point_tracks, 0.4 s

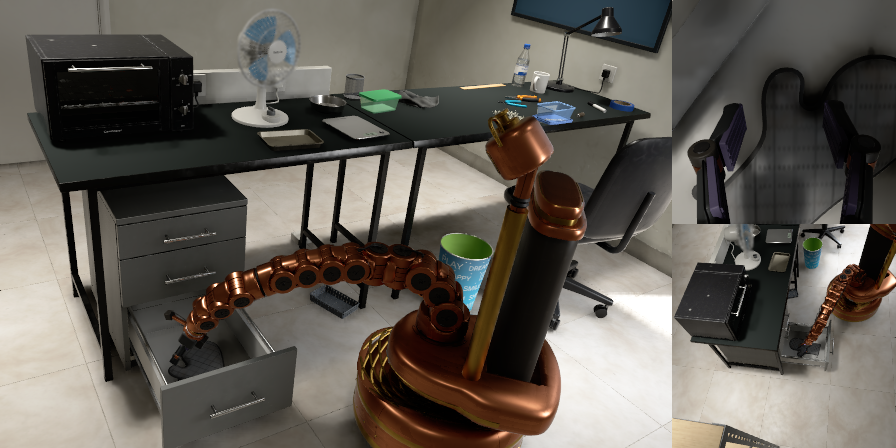R -494 412 1889, -48 66 58, 32 -48 81, 61. Camera 1469, 11 -88 -47
0: (192.5, 331.7, 1.820)
1: (172.6, 361.0, 1.856)
2: (186.2, 344.2, 1.922)

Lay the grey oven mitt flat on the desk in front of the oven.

0: (187.9, 341.3, 1.850)
1: (166.2, 368.1, 1.887)
2: (179.9, 351.4, 1.952)
